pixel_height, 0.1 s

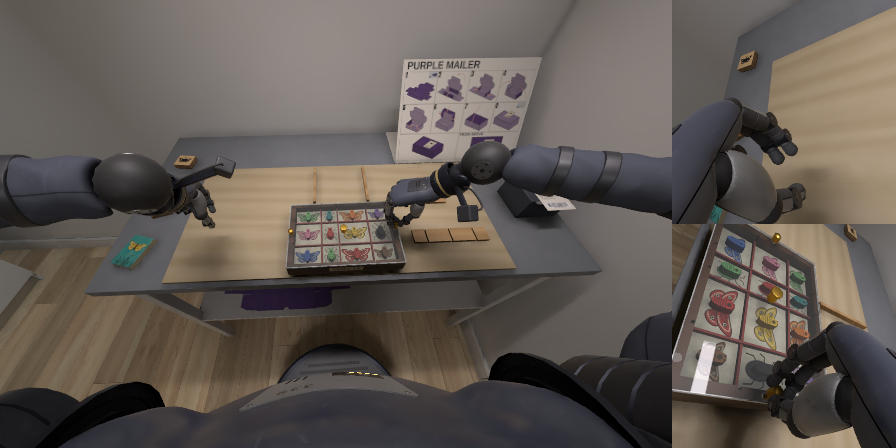R 152 447 327, 0 100 0, -96 0 30, 0, tips 15 39 123, 25 58 126, 6 49 124, -10 43 56, -22 42 51. L -280 390 301, 0 100 0, 45 0 -89, 26, tips 15 -26 124, 24 -67 125, 6 -67 125, -10 -40 66, -21 -39 60. Base. Camera 521, 0 81 58, 100 0 0

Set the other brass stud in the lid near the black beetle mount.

R396222070500500500500t500508498i496486495m501502501r500500500l501499500 L208215130500500500499t500500499i500500500m500500500l500500500 B500500500
